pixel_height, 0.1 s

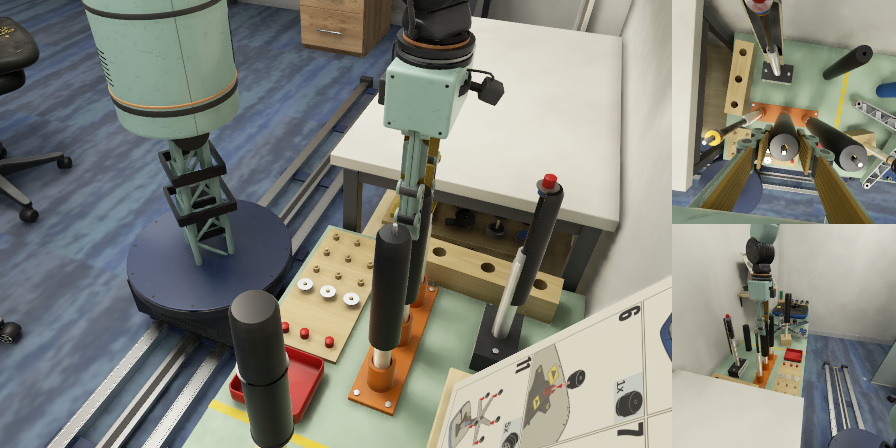R 115 487 594, 0 100 0, -38 0 -92, 47. Base. Camera 799, 0 65 76, 100 0 0

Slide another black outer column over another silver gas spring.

R413211312500500500516 B500500500
